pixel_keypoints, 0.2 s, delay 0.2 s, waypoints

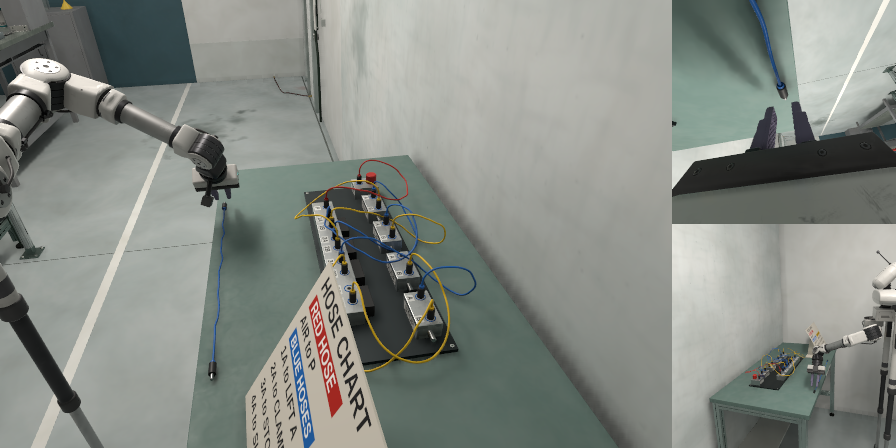R -315 -82 1227, -7 38 92, -99 11 -12, 22. Base. Camera 648, -2 -84 -55

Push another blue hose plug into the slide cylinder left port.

R380441517395470516380472515 B500500500
